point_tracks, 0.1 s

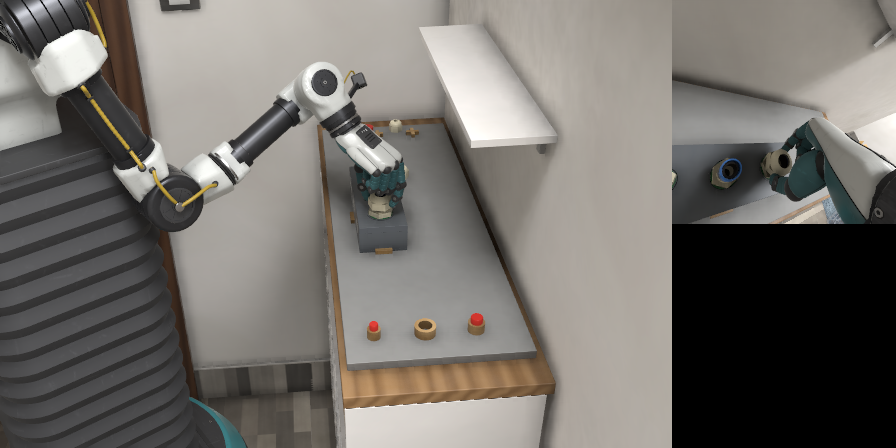R 78 -47 1356, 5 83 55, 86 25 -45, 21, tips 15 22 124, 15 71 125, 7 45 63, -11 43 56, -22 42 51. Base. Camera 796, -3 -84 -54
0: (378.6, 134.6, 1.290)
1: (369.3, 193.4, 1.366)
2: (390.2, 199.0, 1.347)
3: (0.015, 0.022, 0.124)
4: (0.015, 0.071, 0.125)
5: (0.007, 0.045, 0.063)
6: (-0.011, 0.043, 0.056)
7: (-0.022, 0.042, 0.051)
base: (0.000, 0.000, 0.000)

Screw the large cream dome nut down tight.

0: (379.3, 133.9, 1.292)
1: (373.5, 193.7, 1.364)
2: (386.9, 198.0, 1.350)
3: (0.015, 0.023, 0.124)
4: (0.014, 0.070, 0.125)
5: (0.007, 0.044, 0.063)
7: (-0.021, 0.041, 0.051)
